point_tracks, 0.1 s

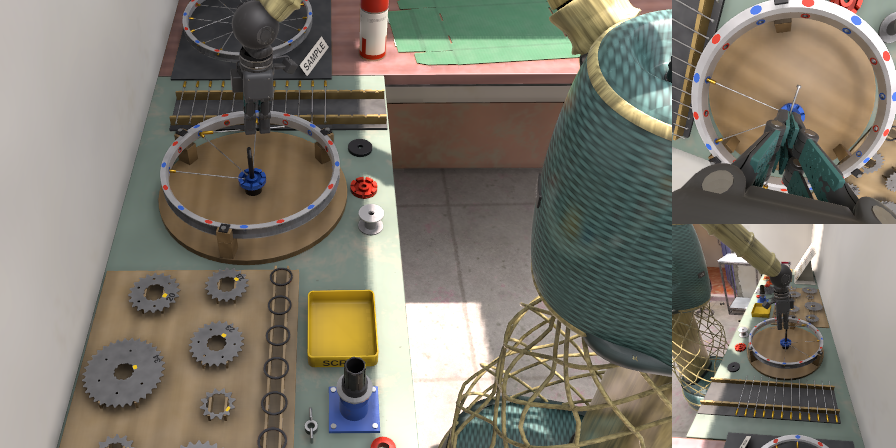R -163 -205 1533, -6 71 71, 20 70 -68, 1. Base. Camera 1130, 0 -70 -72
0: (255.4, 74.8, 1.448)
1: (255.5, 120.9, 1.540)
2: (256.8, 127.0, 1.526)
base: (0.000, 0.000, 0.000)

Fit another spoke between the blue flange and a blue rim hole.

0: (241.3, 84.2, 1.424)
1: (240.8, 131.8, 1.513)
2: (244.4, 137.3, 1.500)
